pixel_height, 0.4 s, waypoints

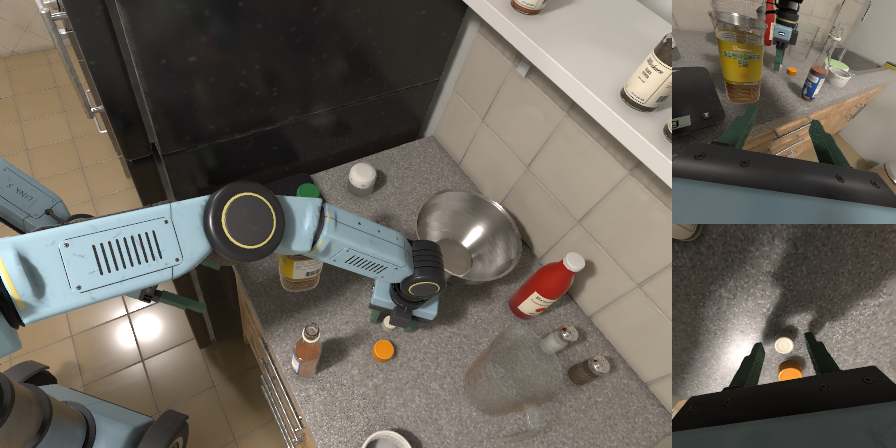R 207 794 324, 0 100 -1, 97 0 -23, 56. L -138 727 347, 93 34 -15, -16 0 -99, 74. Camera 817, 10 82 56, 99 -12 0

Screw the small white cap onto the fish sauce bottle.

R389322015500500500500 L205283091
